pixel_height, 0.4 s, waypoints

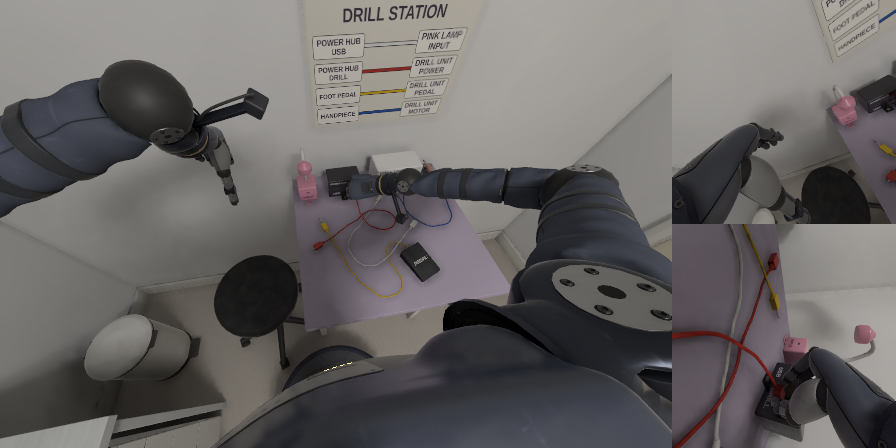R 63 568 540, -16 70 69, -98 -1 -21, 5, tips 15 32 124, 16 59 126, 6 44 64, -10 42 57, -22 41 52. L -210 309 332, 0 100 0, 36 0 -93, 96, tips 15 12 123, 21 -106 124, 4 -106 125, -13 -107 122, -28 -104 102. Camera 614, 0 82 58, 100 0 0

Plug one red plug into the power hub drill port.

R353190046500500500495t500510498i502490497m500501500r500500500l500500500 L229177305
